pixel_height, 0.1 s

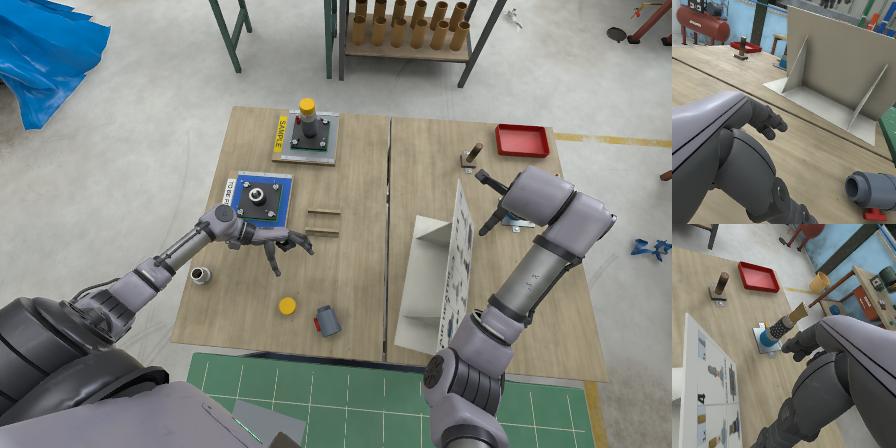R 367 607 252, -4 99 -13, 80 11 59, 96, tips 15 -12 123, 26 105 124, 5 106 125, -16 106 122, -40 102 103. L -120 822 206, 49 60 -63, -81 5 -58, 95, tips 15 8 124, 26 -101 125, 5 -102 125, -11 -40 66, -27 -38 60. Base. Camera 924, 0 93 36, 100 0 0

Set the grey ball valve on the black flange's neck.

R500217317t500500500i500500500r500500500 L303277092506511496499t500500500i500500500m500500500r500500500l500500500 B500500500
